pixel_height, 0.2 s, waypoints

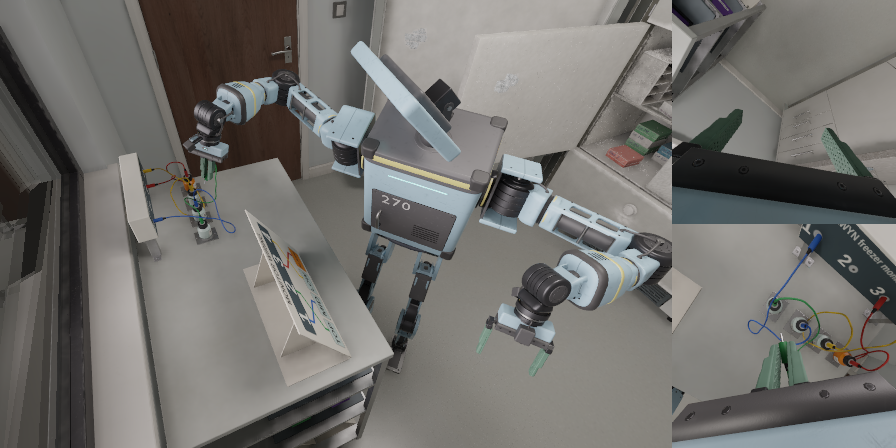R -386 808 967, -20 97 -17, -95 -15 26, 11. L 437 832 373, -18 91 -38, 91 1 -42, 110. Base. Camera 1031, 3 73 69, 100 -5 0

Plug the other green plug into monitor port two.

R194174227488532508489 L505357199 B500500500
